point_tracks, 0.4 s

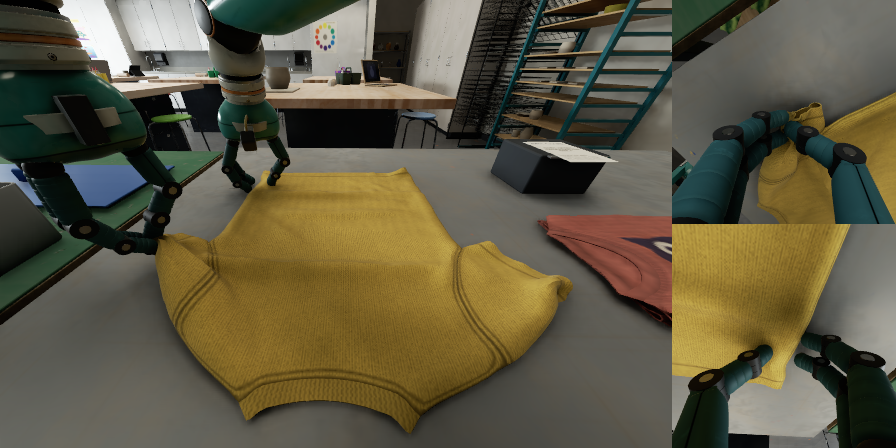R -147 -85 435, -10 68 73, -95 15 -26, 24, tips 0 -20 145, 12 25 146, -12 18 146. L -207 13 239, 0 82 57, 53 -48 70, 0, tips 0 9 144, 12 -3 146, -12 -2 147. Base. Head 0 35. Camera 198, 0 -82 -57
0: (247.8, 115.6, 0.348)
1: (271.1, 178.0, 0.441)
2: (247.3, 180.2, 0.429)
3: (0.000, -0.020, 0.145)
4: (0.012, 0.025, 0.146)
5: (-0.012, 0.018, 0.146)
10: (63.6, 110.4, 0.171)
11: (151.3, 230.4, 0.246)
12: (130.0, 240.2, 0.232)
13: (0.000, 0.009, 0.144)
14: (0.012, -0.003, 0.146)
15: (-0.012, -0.002, 0.147)
base: (0.000, 0.000, 0.000)
head: (0.001, 0.611)

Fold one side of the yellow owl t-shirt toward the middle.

0: (252.4, 118.3, 0.351)
1: (272.7, 179.8, 0.443)
2: (254.4, 181.7, 0.434)
3: (0.000, -0.014, 0.145)
4: (0.012, 0.025, 0.147)
5: (-0.012, 0.010, 0.146)
10: (64.2, 110.4, 0.171)
11: (151.5, 230.2, 0.246)
12: (130.3, 240.0, 0.232)
13: (0.000, -0.016, 0.129)
14: (0.012, 0.017, 0.134)
15: (-0.012, 0.020, 0.133)
